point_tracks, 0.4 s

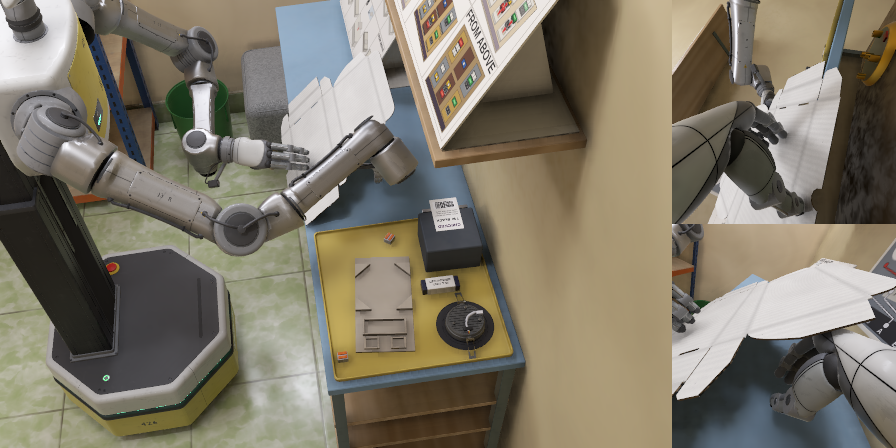R 98 -123 1798, -8 48 87, 10 -87 48, 22, tips 15 32 134, 25 70 135, 6 70 135, -11 70 131. L -104 -147 1886, 85 8 52, -51 -6 86, 83, tips 10 -1 134, 25 -101 136, 6 -101 135, -11 -101 132. Base. Camera 2170, -6 -64 -77
0: (384.2, 140.8, 1.693)
1: (376.5, 177.7, 1.788)
2: (377.8, 162.8, 1.808)
3: (0.015, 0.032, 0.134)
4: (0.025, 0.070, 0.135)
5: (0.006, 0.070, 0.135)
6: (-0.011, 0.070, 0.131)
10: (247.9, 156.7, 1.824)
11: (282.9, 162.9, 1.930)
12: (302.7, 162.6, 1.842)
13: (0.010, -0.001, 0.134)
14: (0.025, -0.101, 0.136)
15: (0.006, -0.101, 0.135)
16: (-0.011, -0.101, 0.132)
base: (0.000, 0.000, 0.000)

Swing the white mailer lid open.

0: (379.7, 129.7, 1.717)
1: (372.8, 166.7, 1.812)
2: (374.1, 152.1, 1.832)
3: (0.016, 0.032, 0.134)
5: (0.006, 0.069, 0.135)
10: (256.7, 152.6, 1.804)
11: (281.6, 160.8, 1.924)
12: (308.4, 165.1, 1.850)
13: (0.010, -0.002, 0.134)
